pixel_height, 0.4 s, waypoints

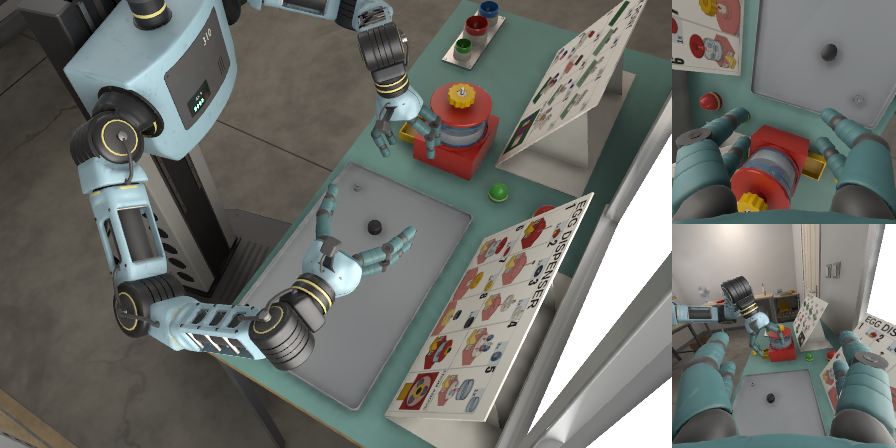R -6 731 486, 53 7 85, 84 13 -53, 112, tips 19 -66 131, 19 66 131, -19 66 131, -19 -66 131. L 80 883 755, 24 95 -19, -90 29 33, 76, tips 19 46 131, 19 -46 131, -19 -46 131, -19 46 131. Base. Camera 1061, -6 83 55, 100 7 0

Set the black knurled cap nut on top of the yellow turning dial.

R367219330 L379195105527566516501t500500500i500500500m500500499r500501500 B500500500
